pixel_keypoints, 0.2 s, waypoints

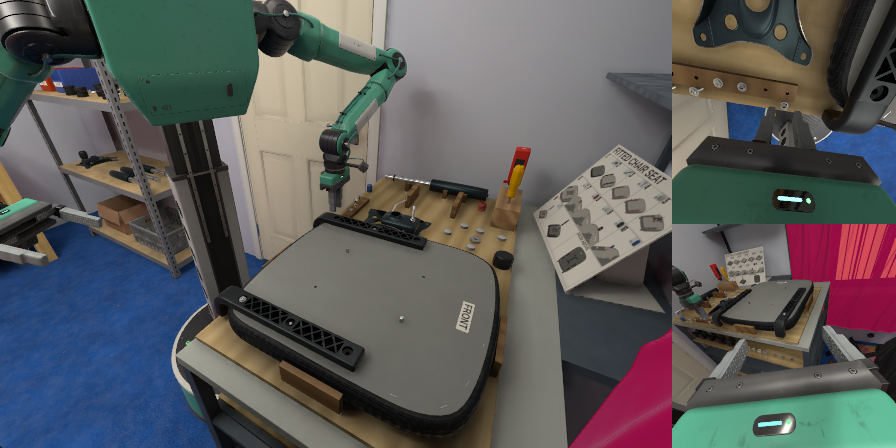R -483 27 545, 96 25 7, -8 52 -85, 110. L -1 -60 987, 1 86 51, -50 44 -74, 26. Base. Camera 523, -1 -86 -51

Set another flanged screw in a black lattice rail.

R166495500 L498427509 B500500500
